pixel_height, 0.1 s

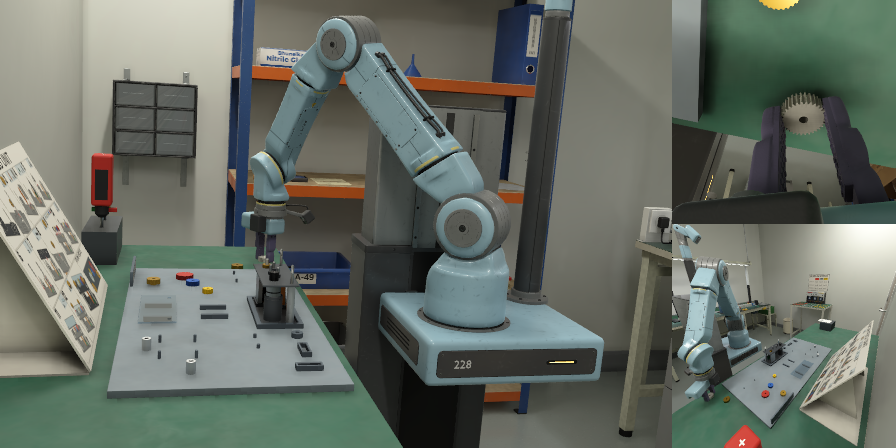R -125 357 1541, 0 100 0, -68 0 73, 24. Base. Camera 383, 1 18 98, 100 -6 0

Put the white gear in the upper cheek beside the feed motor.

R269248050500492500490 B500500500
